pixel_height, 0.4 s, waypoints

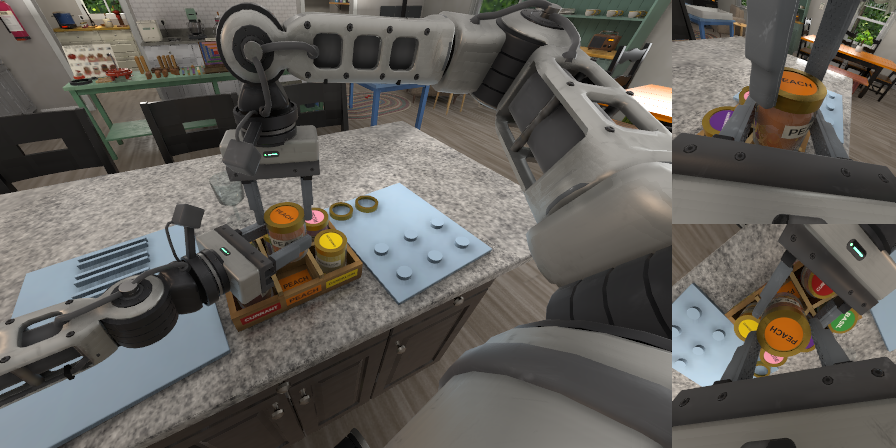R -78 243 299, 0 100 0, -99 0 -14, 60. L -76 286 301, 66 14 74, 75 0 -67, 60. Base. Head -35 42. Camera 425, 0 66 75, 100 0 0

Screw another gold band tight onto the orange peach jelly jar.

R283211183500504500486 L288231139500496500515 B500500500
